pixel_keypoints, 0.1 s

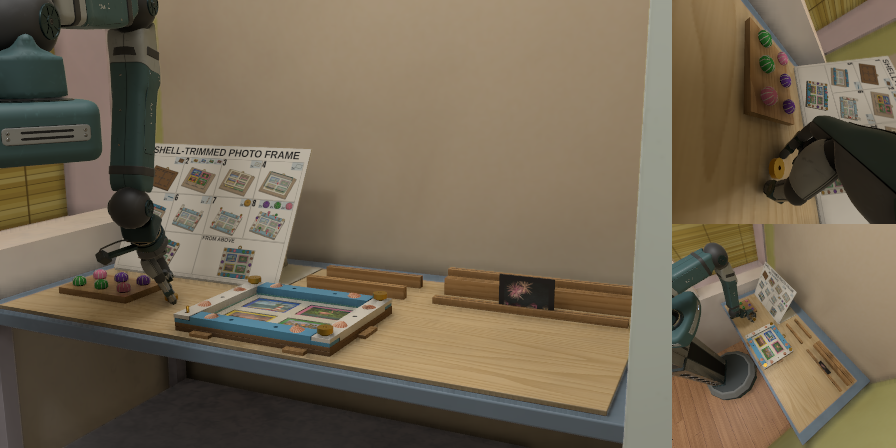R -330 140 1574, 38 88 27, -25 -18 95, 23, tips 15 20 124, 15 73 126, 6 43 74. Base. Camera 1259, -1 -98 -19

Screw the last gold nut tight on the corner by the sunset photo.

R308524500335606503334599498t500505500i500493499m500500500
